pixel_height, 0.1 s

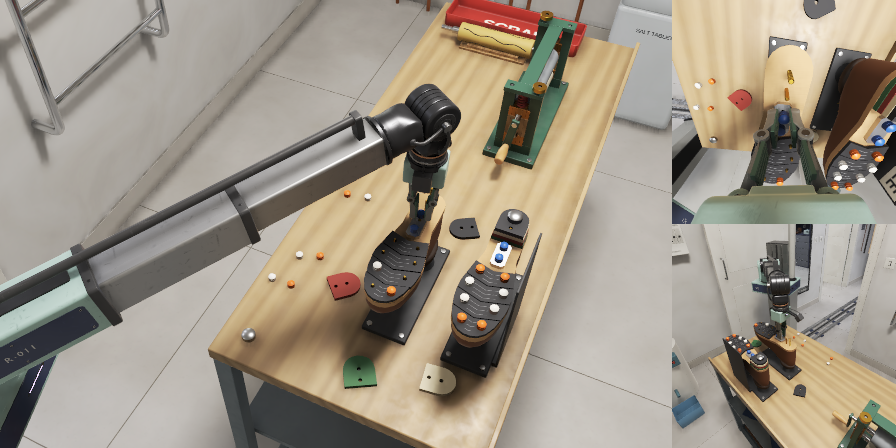R 145 1004 912, 0 100 -1, 96 0 -27, 14. Base. Camera 1210, -1 75 66, 100 1 0

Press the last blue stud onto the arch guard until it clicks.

R420211199500500500486 B500500500
